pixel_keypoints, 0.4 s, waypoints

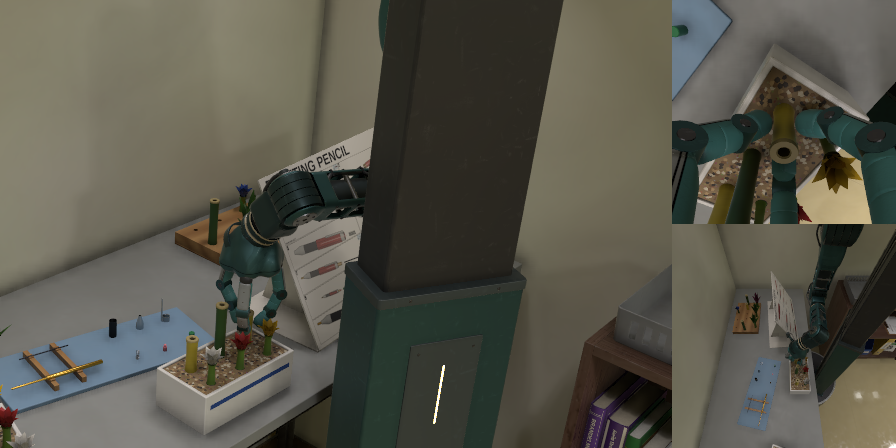R -136 147 1707, -10 90 43, 79 33 -51, 20, tips 0 -19 152, 16 9 152, -16 9 152. Base. Camera 988, 10 -90 -43

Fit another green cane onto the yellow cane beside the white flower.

R417525496400619498425638495t500494500i505503500m495503500 B500500500
